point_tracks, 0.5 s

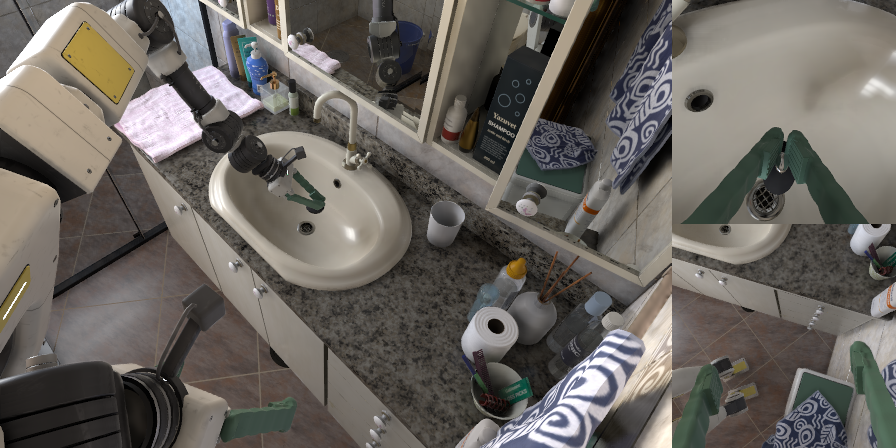R -119 184 487, 17 25 95, 94 26 -23, 124. L -48 -61 1253, 69 45 57, -2 79 -61, 3. Camera 1770, 2 -62 -79
0: (168.3, 407.8, 0.372)
1: (169.5, 369.8, 0.504)
2: (286.4, 415.2, 0.470)
10: (285.8, 179.7, 1.185)
11: (317.8, 204.5, 1.246)
12: (318.2, 198.3, 1.260)

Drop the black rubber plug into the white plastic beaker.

0: (167.9, 408.2, 0.372)
1: (169.3, 369.9, 0.503)
2: (286.2, 415.5, 0.470)
10: (313.2, 169.3, 1.092)
11: (348.2, 190.8, 1.160)
12: (346.9, 184.9, 1.172)
